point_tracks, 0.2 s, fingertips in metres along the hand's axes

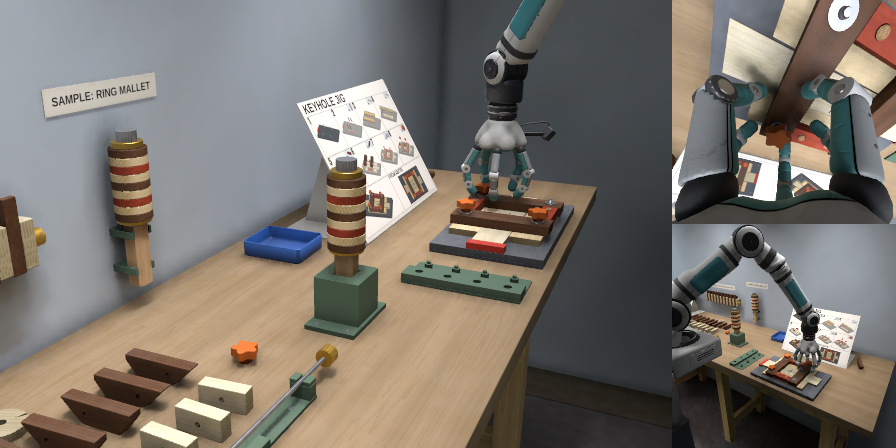R 343 -76 1470, 1 95 32, -83 18 -53, 76, tips 0 -44 147, 42 -13 146, 26 36 147, -28 41 147, -42 -14 147. Base. Camera 1309, -1 -95 -32
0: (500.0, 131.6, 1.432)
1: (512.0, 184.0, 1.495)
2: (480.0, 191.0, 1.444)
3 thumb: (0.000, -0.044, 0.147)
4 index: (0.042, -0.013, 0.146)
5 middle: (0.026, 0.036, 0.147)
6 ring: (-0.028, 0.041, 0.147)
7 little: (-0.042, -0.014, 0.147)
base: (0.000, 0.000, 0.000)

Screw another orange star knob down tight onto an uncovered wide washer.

0: (494.6, 130.2, 1.435)
1: (506.3, 183.5, 1.491)
2: (475.0, 188.4, 1.456)
3 thumb: (0.000, -0.034, 0.147)
4 index: (0.033, -0.010, 0.146)
5 middle: (0.020, 0.027, 0.147)
6 ring: (-0.029, 0.038, 0.146)
7 little: (-0.032, -0.011, 0.147)
